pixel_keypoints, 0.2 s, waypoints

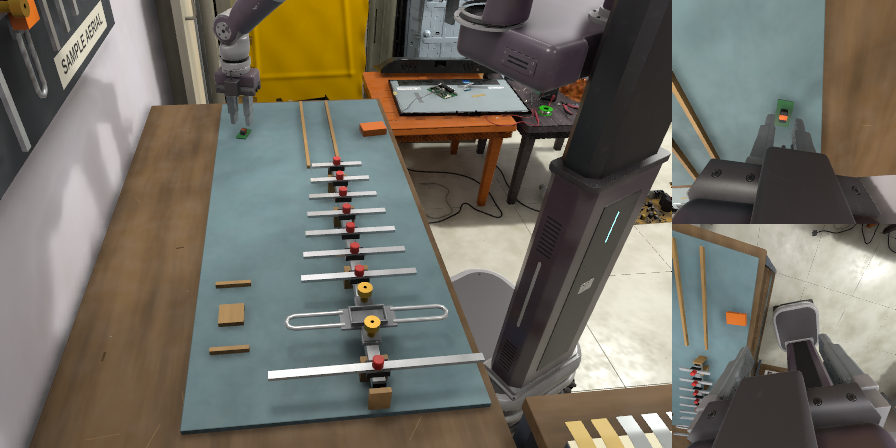R 232 -481 1254, -2 78 63, 85 -32 42, 94. L -231 -260 1294, -1 78 63, -98 -13 15, 26. Base. Camera 667, 2 -78 -63

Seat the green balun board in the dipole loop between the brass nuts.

R603128500 L400271500397340500415343500 B500500500
